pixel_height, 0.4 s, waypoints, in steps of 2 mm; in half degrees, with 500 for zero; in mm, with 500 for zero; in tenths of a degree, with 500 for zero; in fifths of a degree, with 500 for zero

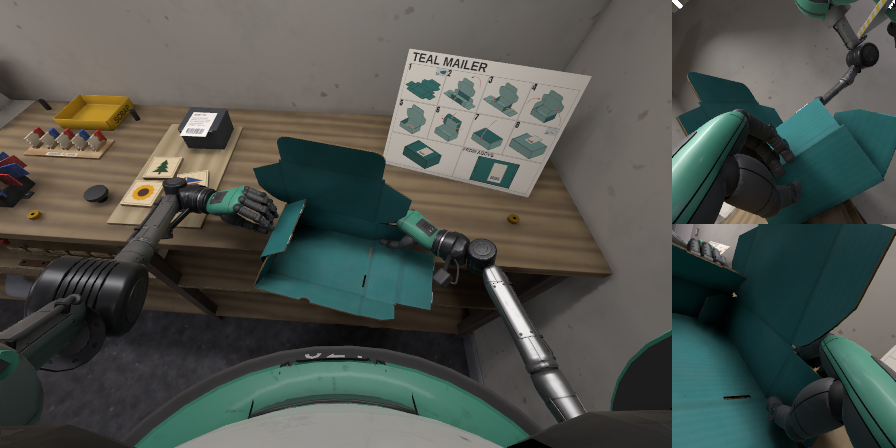R 112 559 349, -56 79 24, -49 -55 68, 20, tips 19 35 122, 21 73 125, 4 68 125, -12 65 122, -27 67 109. L -160 510 342, 77 61 -19, -59 79 15, 15, tips 15 -28 124, 21 -64 125, 4 -53 121, -13 -66 122, -27 -67 110. Base. Head -1 55. Camera 1438, 0 82 57, 100 0 0

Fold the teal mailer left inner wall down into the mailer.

R379237436500500500509t496490502i501499500m500501500r500500500l500500500 L268225466500506500510t500500500i500492501m500488504r500500500l500500500 B500500500
